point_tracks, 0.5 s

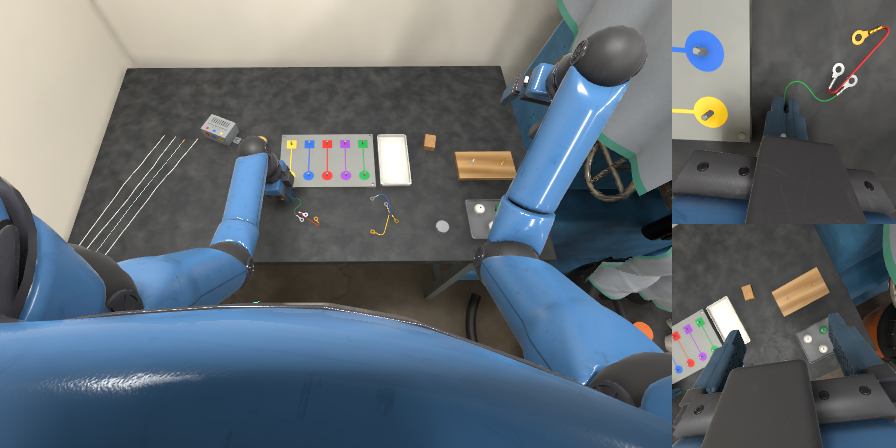R 391 -240 648, 16 -10 98, 95 28 -12, 94. L -140 -83 983, 26 41 87, -10 91 -40, 3. Camera 882, 0 -40 -92
0: (564.4, 82.8, 0.530)
1: (503.0, 95.3, 0.655)
2: (561.9, 108.9, 0.641)
10: (271.6, 174.1, 0.878)
11: (288.1, 199.0, 0.978)
12: (289.3, 192.2, 0.988)

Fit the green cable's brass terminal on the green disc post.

0: (564.2, 82.5, 0.530)
1: (502.8, 95.2, 0.655)
2: (561.7, 108.7, 0.641)
10: (270.1, 171.9, 0.866)
11: (287.1, 196.9, 0.966)
12: (288.1, 191.1, 0.974)
